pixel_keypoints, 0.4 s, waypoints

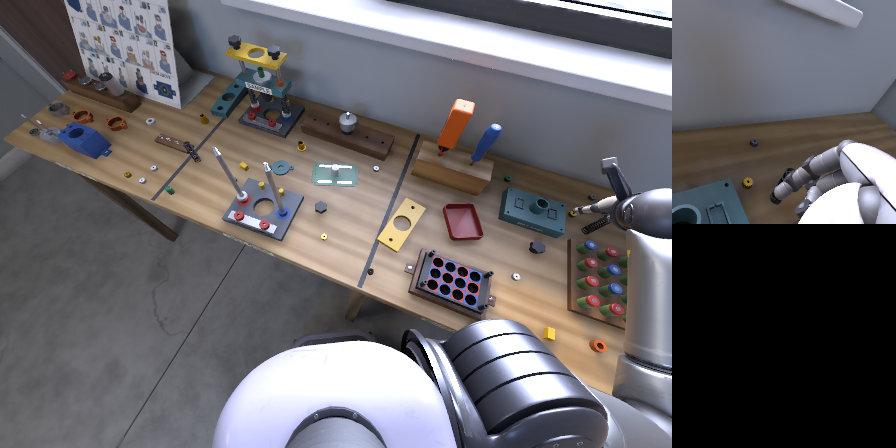R 527 -32 544, -8 5 100, 98 -16 8, 23, tips 13 15 104, 13 64 105, 5 37 63, -8 34 56. Base. Head -6 63. Camera 615, 0 -46 -89

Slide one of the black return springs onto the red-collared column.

R860494560779498553802502541t500500500i500499500m500500500r500501499 E500499
